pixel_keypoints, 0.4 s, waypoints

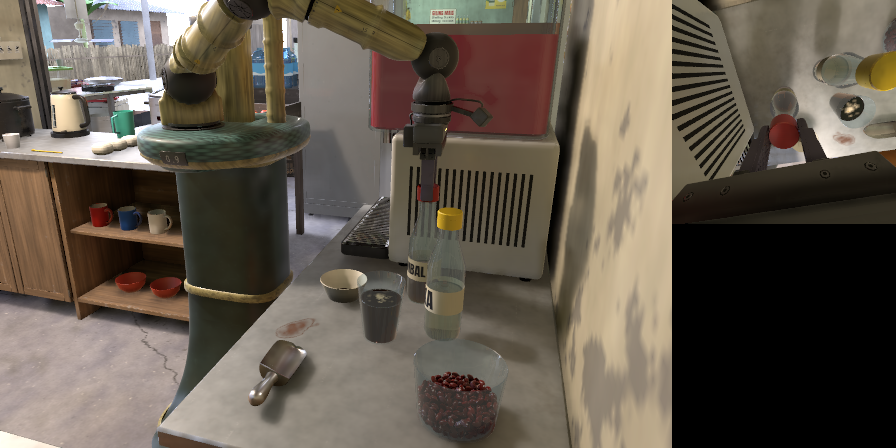R 162 -60 927, 1 94 34, -26 33 -91, 37. Camera 465, 0 -94 -33

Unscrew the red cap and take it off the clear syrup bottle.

R594330493591431476591435512
